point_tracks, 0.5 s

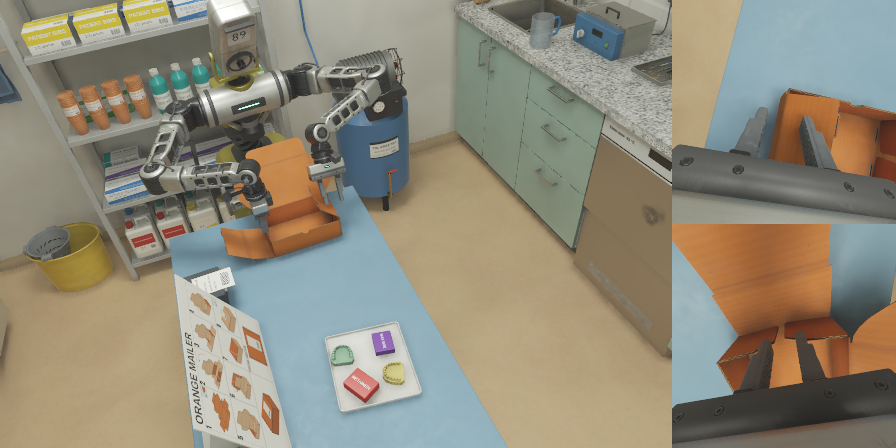R -227 4 1682, 11 74 66, -33 -60 73, 28. L -8 -78 1672, 24 94 23, -94 28 -20, 39. Base. Camera 1165, -11 -74 -66
0: (254.5, 194.7, 1.602)
1: (264.5, 228.9, 1.664)
2: (260.9, 219.6, 1.699)
10: (323.3, 160.7, 1.644)
11: (323.6, 200.5, 1.666)
12: (341.4, 195.3, 1.677)
base: (0.000, 0.000, 0.000)

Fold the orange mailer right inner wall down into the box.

0: (255.3, 197.9, 1.608)
1: (265.1, 232.0, 1.670)
2: (261.5, 222.5, 1.705)
10: (322.6, 178.0, 1.671)
11: (323.2, 216.3, 1.703)
12: (340.6, 210.7, 1.714)
